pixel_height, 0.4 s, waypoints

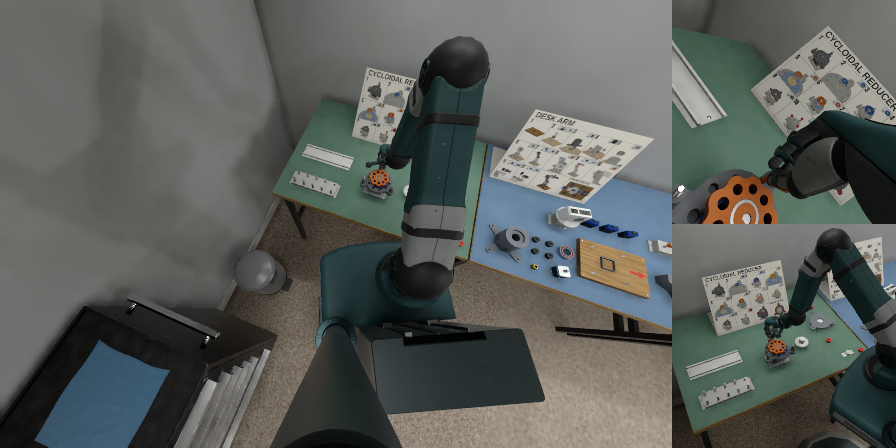R 192 795 581, 0 100 4, 9 -4 100, 0, tips 16 40 124, 24 56 125, 7 56 125. Base. Camera 926, 0 93 36, 100 0 0

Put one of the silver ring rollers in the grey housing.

R380165121t501508497i499495498m500495498 B500500500
